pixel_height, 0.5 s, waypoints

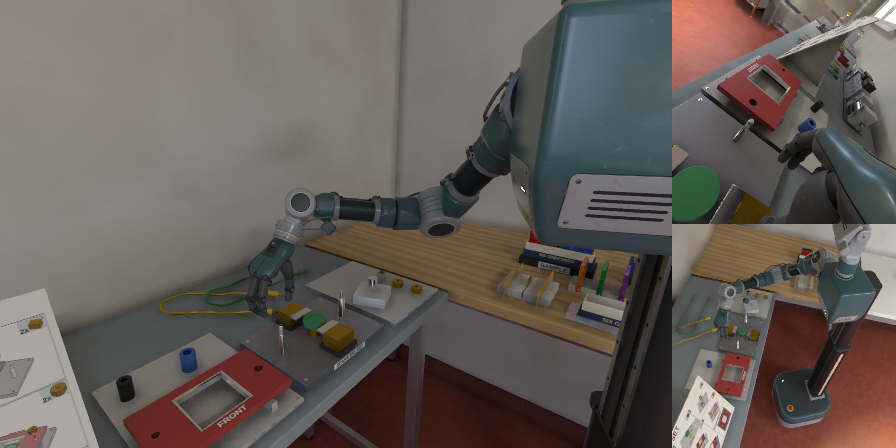R -137 405 702, 0 100 0, -63 0 -78, 62, tips 15 8 124, 24 84 125, 6 85 125, -10 41 61, -22 40 55. Base. Camera 477, 0 31 95, 100 1 0

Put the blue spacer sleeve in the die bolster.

R184336071500489500499t500501500i500500500m500500500r500499505l500499504 B500500500
